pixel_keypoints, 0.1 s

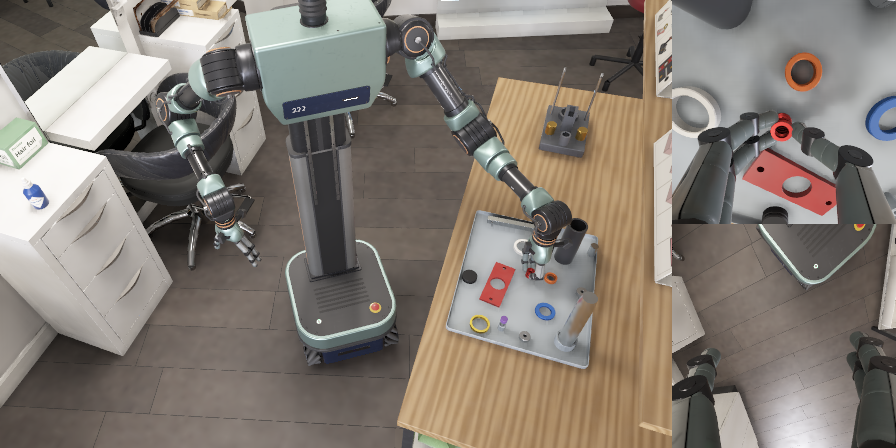R -314 90 1664, 6 64 77, 90 30 -32, 126, tips 0 -75 146, 12 74 147, -12 74 147. L 551 134 1489, 7 64 77, 3 77 -64, 11, tips 0 15 145, 12 -14 146, -12 -14 146. Base. Camera 2129, -6 -64 -77

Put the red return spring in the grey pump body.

R392505500t500500500i500500500m500500500 L702531500694573503692564498t500493497i500506498m500505498 B500500500
